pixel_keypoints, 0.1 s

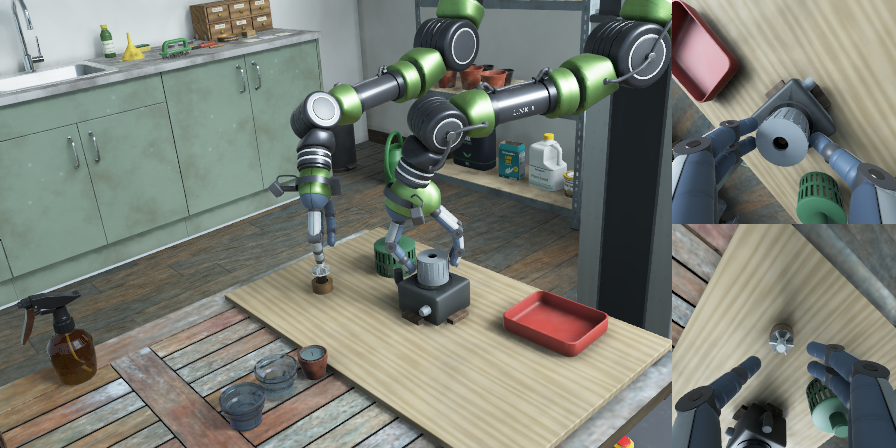R -25 41 1214, 9 91 40, 14 -41 90, 49, tips 0 -34 145, 12 33 147, -12 33 146. L 160 60 1113, 32 88 36, -94 26 22, 57, tips 0 37 145, 12 -36 147, -12 -37 147. Camera 1381, -10 -91 -40

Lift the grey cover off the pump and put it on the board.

R478441500482546498488519502t500500500i500500501m500500500 L576453510573553515616551485t500501500i500499500m500500500
